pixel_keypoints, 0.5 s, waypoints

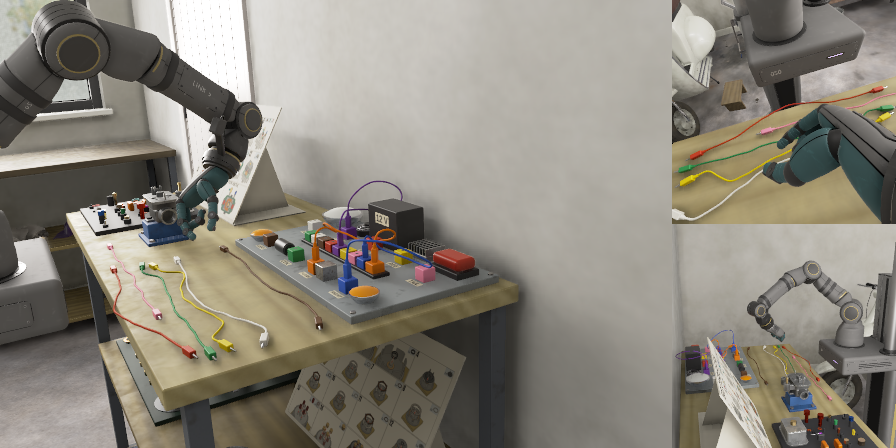R -218 9 1001, 26 81 -53, -88 42 20, 13, tips 13 22 105, 13 57 105, 5 37 63. Base. Camera 378, -6 -96 -26

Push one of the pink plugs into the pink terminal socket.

R303489510331559512311567493t500500500i500499500m500500500 B500500500
